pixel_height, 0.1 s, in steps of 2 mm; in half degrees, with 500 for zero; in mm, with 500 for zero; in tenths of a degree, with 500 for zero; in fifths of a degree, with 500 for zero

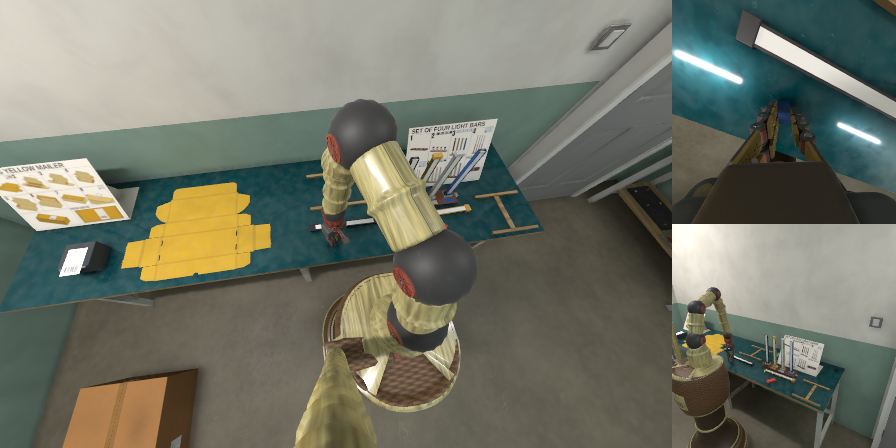R -5 946 372, 0 100 0, 81 0 59, 19. Base. Head -9 64. Camera 1722, 0 90 43, 100 0 0

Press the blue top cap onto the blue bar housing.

R336235406500503500491 B500500500
